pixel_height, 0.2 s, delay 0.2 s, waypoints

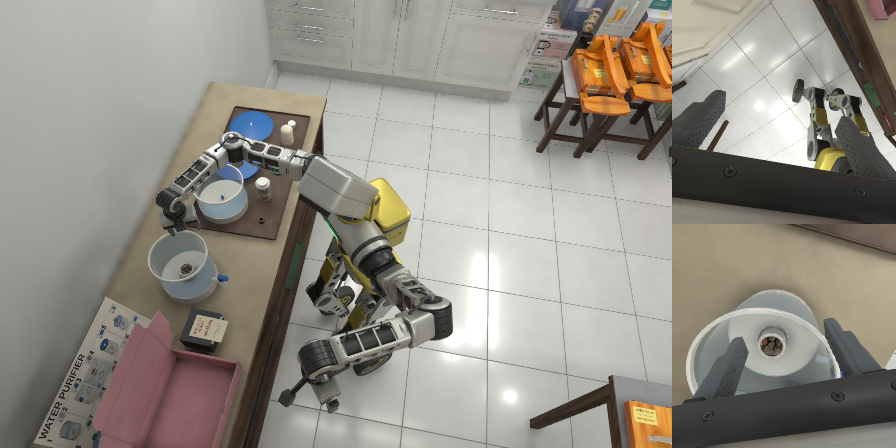R -505 1354 827, -4 99 11, 96 1 29, 77. L -25 1083 245, 0 100 0, -49 0 87, 110. Base. Camera 1591, 1 85 53, 100 -1 0

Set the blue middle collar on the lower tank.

R201201228499500499507 L318384508 B500500500
